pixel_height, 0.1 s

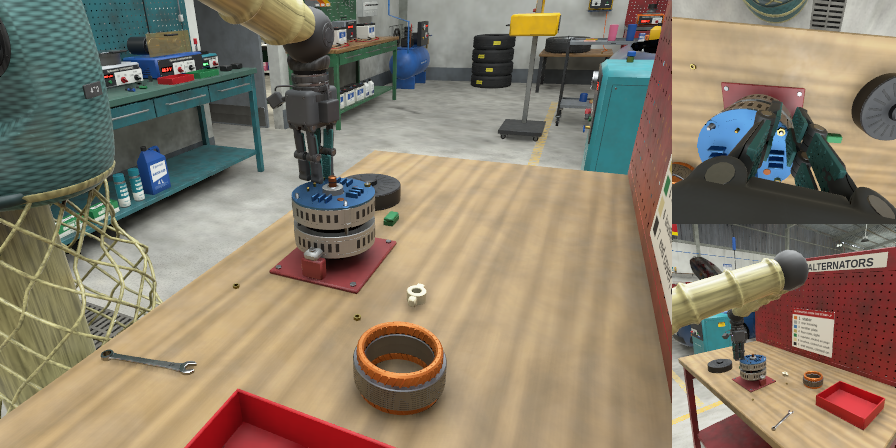R -47 274 824, 1 100 0, 63 0 78, 17. Camera 424, -2 42 91, 100 4 0

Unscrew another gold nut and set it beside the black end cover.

R318168150500552500507
